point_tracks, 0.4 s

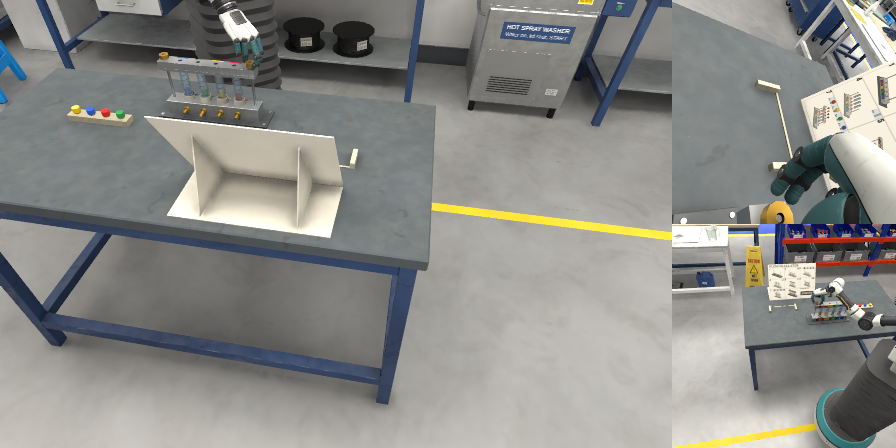R -250 -477 1330, -1 70 71, 71 51 -49, 34, tips 15 22 124, 23 70 125, 6 72 125, -10 40 62, -22 39 57. Base. Camera 1663, 1 -70 -71
0: (244.0, 17.3, 1.245)
1: (243.7, 56.3, 1.343)
2: (255.1, 62.5, 1.317)
3: (0.015, 0.022, 0.124)
4: (0.023, 0.070, 0.125)
5: (0.006, 0.072, 0.125)
6: (-0.010, 0.040, 0.062)
7: (-0.022, 0.039, 0.057)
base: (0.000, 0.000, 0.000)

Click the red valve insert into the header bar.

0: (231.1, 9.2, 1.219)
1: (231.9, 49.8, 1.317)
2: (243.2, 55.7, 1.291)
3: (0.015, 0.023, 0.124)
4: (0.024, 0.070, 0.125)
5: (0.006, 0.070, 0.126)
6: (-0.010, 0.040, 0.064)
7: (-0.022, 0.039, 0.060)
